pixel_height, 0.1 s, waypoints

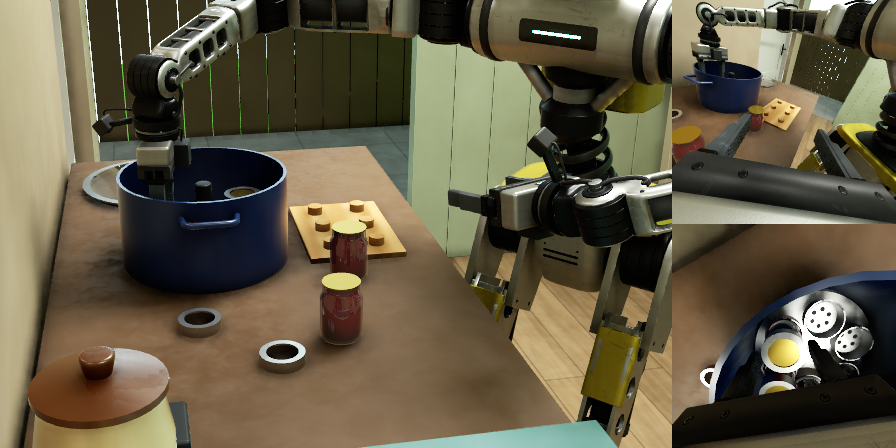R -259 539 1354, 0 100 0, -2 0 100, 65. L 199 446 1198, -52 17 84, 85 0 53, 88. Base. Camera 637, 0 38 92, 100 0 0

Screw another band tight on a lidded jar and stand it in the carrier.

R162186140500500500500 L485190192499500500500 B500500500
